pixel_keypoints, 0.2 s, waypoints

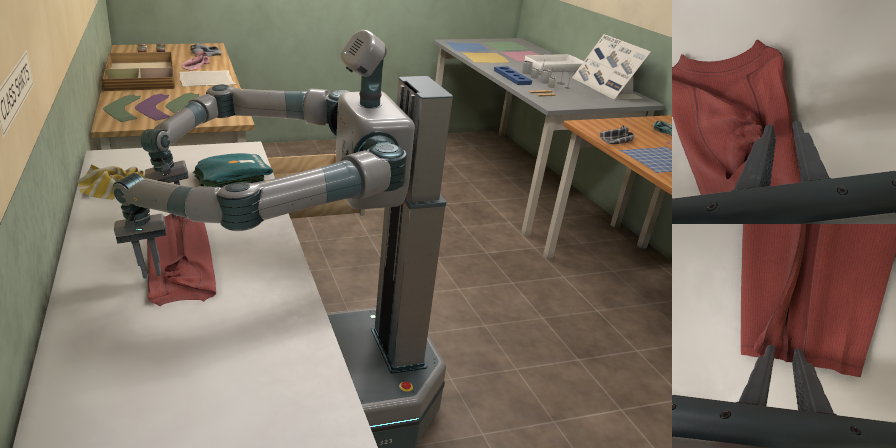R -520 -42 2075, 15 84 52, -96 25 -13, 26. L -518 134 1757, 6 86 50, -97 17 -18, 25. Base. Camera 1805, 4 -87 -49

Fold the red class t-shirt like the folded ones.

R335421494349468494332471492 L305502493302560492321556493 B500500500
